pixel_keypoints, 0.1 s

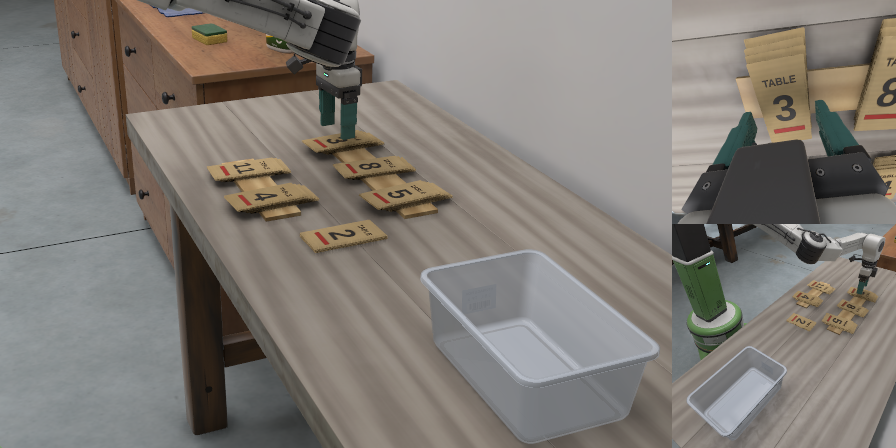R 3 -194 1877, -1 90 44, 46 39 -79, 76. Base. Camera 1498, 0 -90 -44

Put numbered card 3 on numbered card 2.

R501274503 B500500500
